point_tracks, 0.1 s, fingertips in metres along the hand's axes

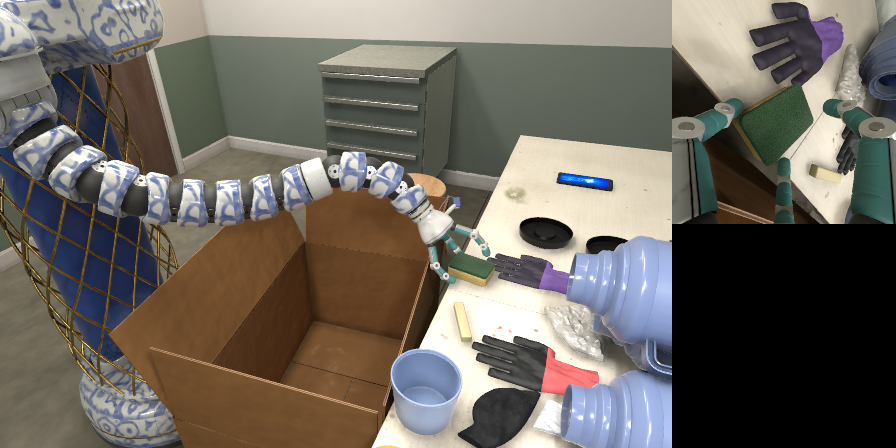R 312 91 1048, 67 74 6, -12 19 -98, 99, tips 0 -58 146, 49 29 147, -50 29 147. Camera 680, -6 -85 -52
0: (431.8, 223.7, 1.040)
1: (460.5, 254.3, 1.106)
2: (469.0, 267.7, 0.990)
3 thumb: (0.000, -0.058, 0.146)
4 index: (0.049, 0.029, 0.147)
5 middle: (-0.050, 0.029, 0.147)

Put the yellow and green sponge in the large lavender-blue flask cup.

0: (431.3, 224.2, 1.037)
1: (459.8, 255.1, 1.102)
2: (468.1, 268.6, 0.988)
3 thumb: (0.000, -0.059, 0.146)
4 index: (0.047, 0.027, 0.147)
5 middle: (-0.048, 0.028, 0.147)
